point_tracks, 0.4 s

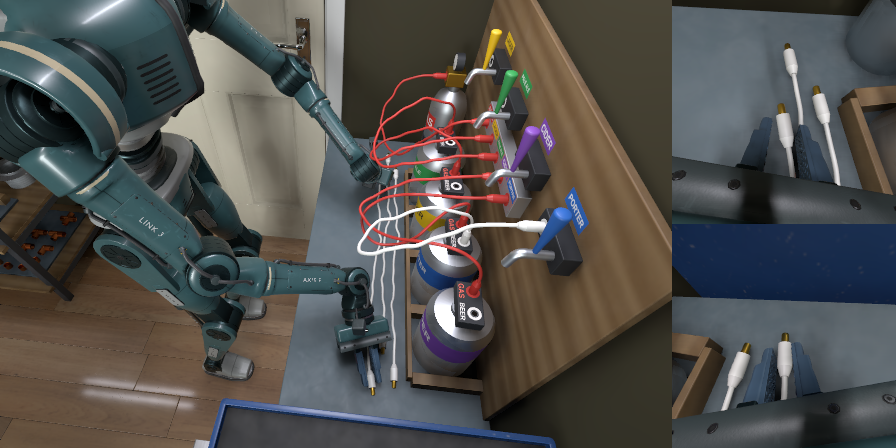R 75 328 797, 19 98 -2, -97 19 -17, 18. L 136 -150 1181, 29 -2 96, 90 34 -27, 28. Base. Camera 839, 2 -63 -78
0: (359.0, 321.2, 0.799)
1: (378.6, 374.3, 0.800)
2: (361.5, 379.0, 0.793)
10: (370.2, 171.3, 1.066)
11: (385.1, 178.0, 1.174)
12: (371.0, 173.4, 1.187)
base: (0.000, 0.000, 0.000)

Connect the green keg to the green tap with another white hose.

0: (358.6, 322.1, 0.801)
1: (373.8, 376.3, 0.800)
2: (364.7, 378.7, 0.797)
10: (370.0, 172.5, 1.072)
11: (380.1, 178.2, 1.185)
12: (374.2, 176.2, 1.190)
